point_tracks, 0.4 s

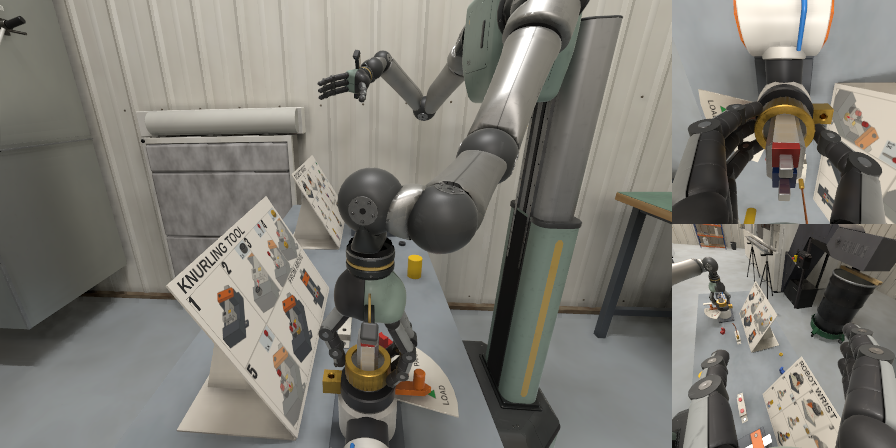R 18 -421 1036, -50 63 -59, -87 -34 37, 126, tips 0 -75 145, 23 74 147, 0 74 147, -23 74 147. L 46 191 452, 2 93 36, -98 -4 17, 60, tips 0 40 145, 23 -33 147, 0 -38 147, -23 -26 147. Base. Camera 475, -3 -94 -35
0: (357.6, 79.3, 1.108)
1: (360.9, 97.3, 1.010)
2: (321.4, 88.8, 1.063)
3: (0.000, -0.075, 0.145)
4: (0.023, 0.074, 0.147)
5: (0.000, 0.074, 0.147)
6: (-0.023, 0.074, 0.147)
10: (368.6, 285.4, 0.409)
11: (339.3, 355.3, 0.459)
12: (396.4, 362.0, 0.445)
13: (0.000, 0.040, 0.145)
14: (0.023, -0.033, 0.147)
15: (0.000, -0.038, 0.147)
16: (-0.023, -0.026, 0.147)
base: (0.000, 0.000, 0.000)

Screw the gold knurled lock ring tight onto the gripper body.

0: (357.5, 79.3, 1.107)
1: (360.8, 97.3, 1.009)
2: (321.3, 88.7, 1.062)
10: (367.9, 286.6, 0.406)
11: (335.5, 356.4, 0.458)
12: (399.1, 363.9, 0.442)
13: (0.000, 0.046, 0.145)
14: (0.023, -0.038, 0.147)
15: (0.000, -0.044, 0.147)
16: (-0.023, -0.032, 0.147)
